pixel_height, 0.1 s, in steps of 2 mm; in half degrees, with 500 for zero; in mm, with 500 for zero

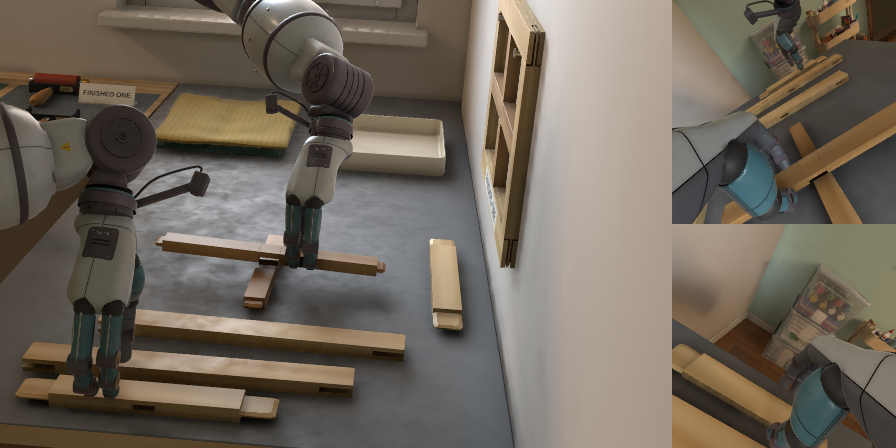R -226 584 949, 0 100 0, -8 0 -100, 52, tips 22 22 153, 29 94 155, 6 94 155. L -21 590 1299, -4 100 1, 9 0 100, 24, tips 22 -35 153, 30 -80 154, 6 -80 154. Camera 1393, 2 39 92, 100 -5 0

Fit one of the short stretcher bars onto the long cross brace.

R112364405500500500501t500500500i500499500 L302253399501499503485t503475492i499517494m500509497
